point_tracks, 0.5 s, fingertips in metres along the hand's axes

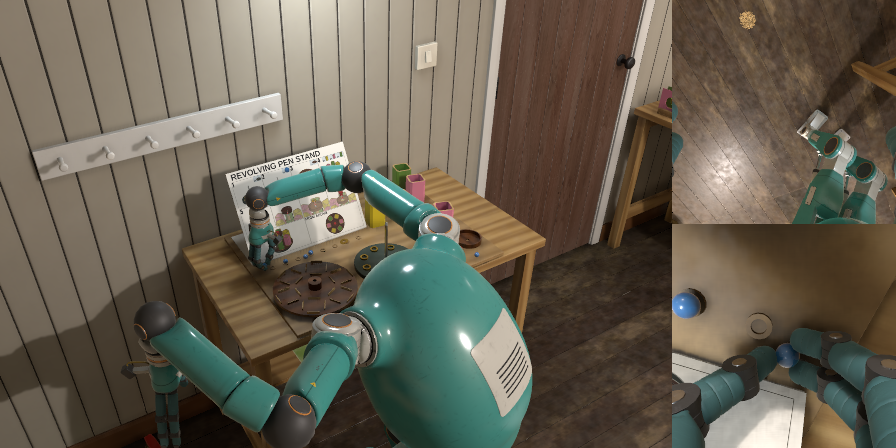R -223 122 1985, 3 84 54, -60 45 -66, 7, tips 0 -13 145, 12 12 147, -12 10 147. L -316 369 1262, 3 83 55, -3 -55 83, 126, tips 0 75 145, 12 -74 147, -12 -74 147. Base. Camera 1998, -3 -84 -55
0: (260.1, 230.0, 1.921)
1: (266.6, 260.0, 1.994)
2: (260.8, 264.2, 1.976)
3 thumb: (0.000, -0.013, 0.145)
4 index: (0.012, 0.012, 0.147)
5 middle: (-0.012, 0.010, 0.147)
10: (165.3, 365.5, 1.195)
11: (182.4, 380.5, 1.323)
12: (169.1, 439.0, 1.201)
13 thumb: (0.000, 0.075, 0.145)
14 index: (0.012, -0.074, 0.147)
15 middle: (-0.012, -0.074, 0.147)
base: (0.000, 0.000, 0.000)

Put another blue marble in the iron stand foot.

0: (288.8, 214.0, 1.919)
1: (293.2, 245.6, 1.988)
2: (289.4, 248.6, 1.974)
3 thumb: (0.000, -0.010, 0.144)
4 index: (0.012, 0.010, 0.146)
5 middle: (-0.012, 0.008, 0.146)
10: (165.4, 365.5, 1.195)
11: (182.4, 380.5, 1.322)
12: (169.2, 439.0, 1.200)
